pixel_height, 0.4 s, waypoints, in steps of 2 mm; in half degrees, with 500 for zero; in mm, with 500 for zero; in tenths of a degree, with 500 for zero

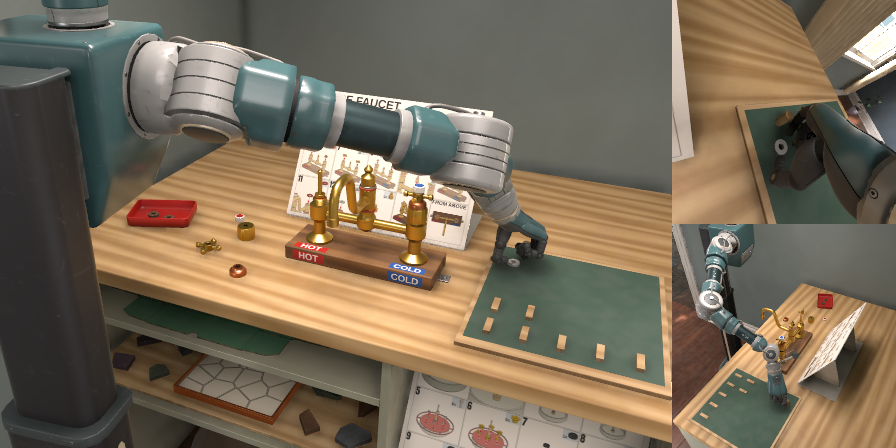R 371 639 1115, 0 100 -1, 93 1 36, 21, tips 17 22 107, 17 72 108, 6 44 75, -10 40 66, -22 39 60. Base. Camera 1512, 1 45 89, 100 -2 0

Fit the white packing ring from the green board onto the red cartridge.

R514265433500500500501t500500500i500500499m500500500r500500500l500500500 B500500500
